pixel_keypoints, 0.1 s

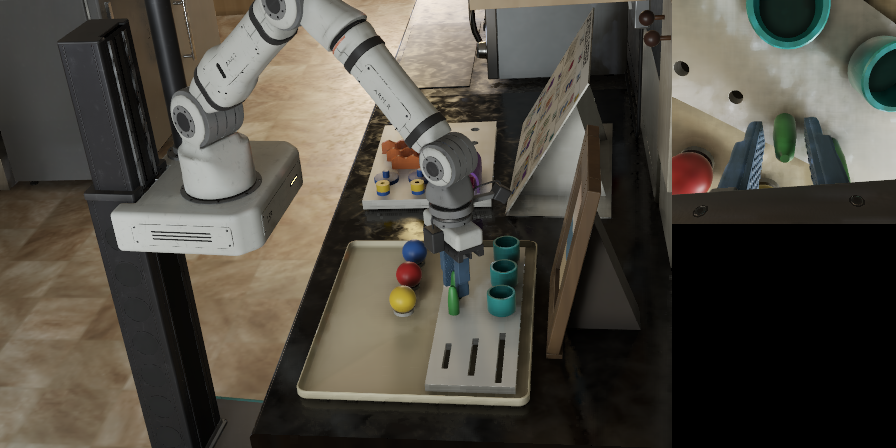R 195 97 1651, 11 87 48, 41 40 -82, 30. Base. Camera 939, -11 -87 -48

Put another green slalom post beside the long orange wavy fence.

R614497502610583502626604502
